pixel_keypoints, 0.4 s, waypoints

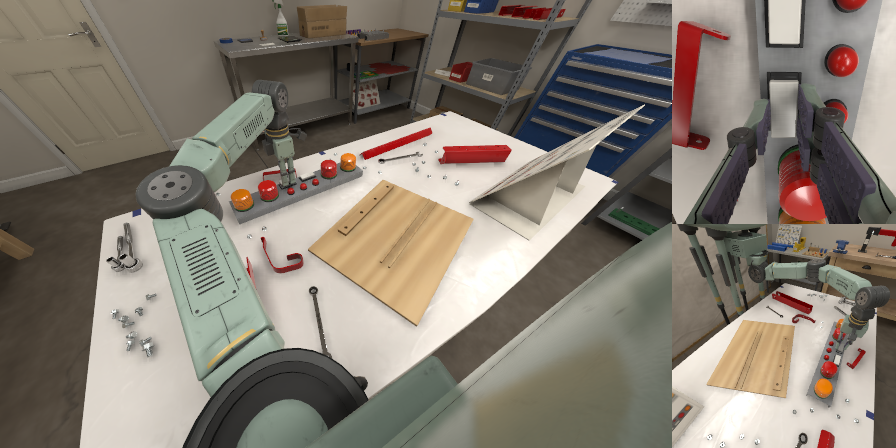R -165 -156 747, 0 67 74, 53 63 -57, 21. Base. Head -29 48. Camera 506, 0 -67 -74

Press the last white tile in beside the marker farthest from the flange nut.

R444382510449430501451434517 E500500
